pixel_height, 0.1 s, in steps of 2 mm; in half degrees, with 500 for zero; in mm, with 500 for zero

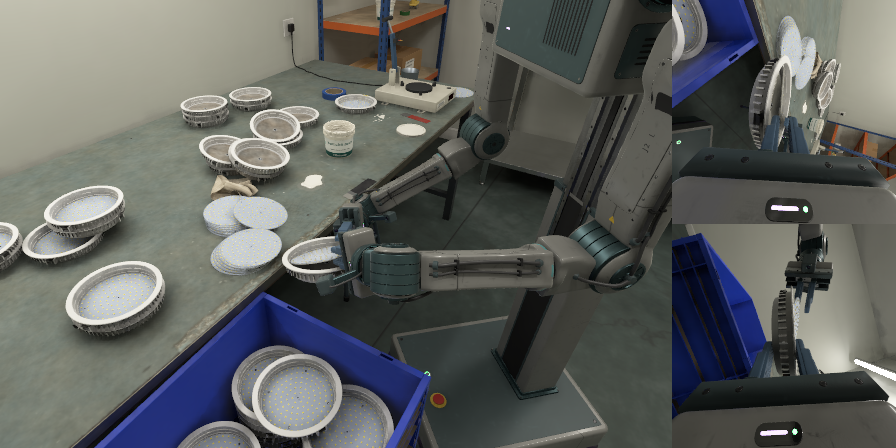R 9 590 722, -29 -18 -94, -12 -97 22, 31. L 3 517 603, -38 51 77, -19 -86 47, 12. Camera 1412, 0 59 81, 100 1 0

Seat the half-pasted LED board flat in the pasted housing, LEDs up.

R341244411499500500469 L338254447500500500499
